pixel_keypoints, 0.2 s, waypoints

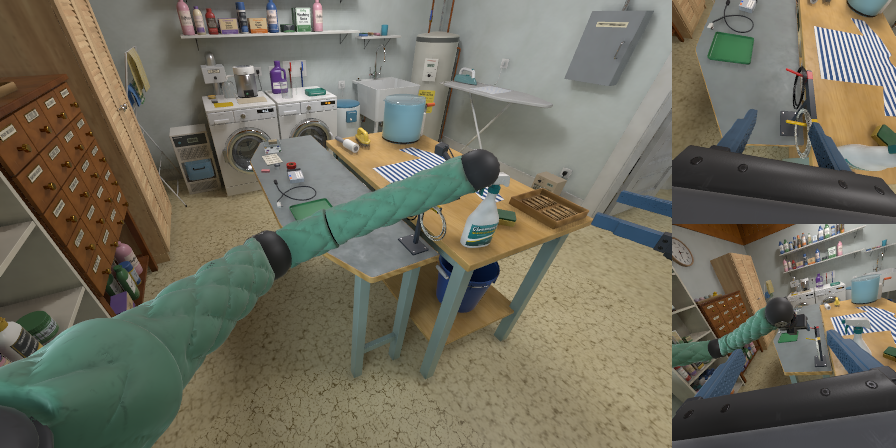R 452 -24 465, -59 -41 69, 81 -33 49, 110. L 263 -88 823, -19 13 97, 97 -16 21, 70. Camera 1509, -1 -81 -59

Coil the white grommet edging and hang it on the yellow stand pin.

R876527500763496500790459500 L609435451599449458569457457
